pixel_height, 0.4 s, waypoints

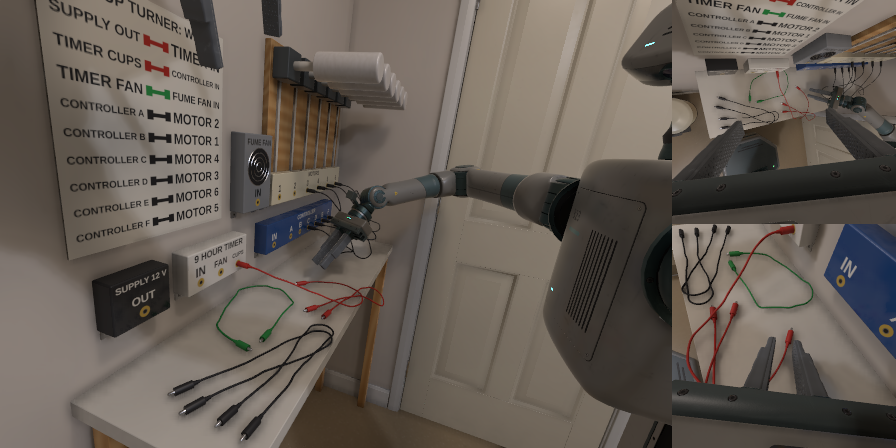R -10 333 826, -56 71 -44, -61 1 79, 26. L -123 -112 416, 0 85 52, 29 -50 81, 128. Base. Camera 403, 3 25 97, 99 -10 0

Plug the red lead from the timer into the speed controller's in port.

R319266052501497500500 L244037514500500500500
